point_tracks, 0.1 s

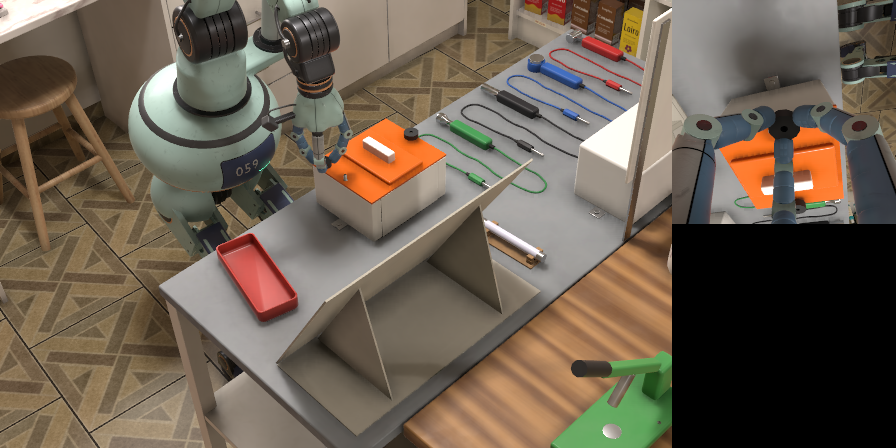R -24 -113 1716, 7 74 67, 3 -67 74, 21, tips 0 -17 145, 15 8 145, -18 10 146. Base. Camera 1218, -7 -74 -67
0: (315.9, 102.5, 1.636)
1: (320.9, 166.0, 1.701)
2: (322.0, 151.6, 1.731)
3: (0.000, -0.017, 0.145)
4: (0.015, 0.008, 0.145)
5: (-0.018, 0.010, 0.146)
base: (0.000, 0.000, 0.000)

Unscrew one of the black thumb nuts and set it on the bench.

0: (298.0, 115.8, 1.652)
1: (300.8, 175.2, 1.724)
2: (307.2, 166.8, 1.740)
3: (0.000, -0.006, 0.140)
4: (-0.001, 0.002, 0.136)
5: (0.003, -0.001, 0.134)
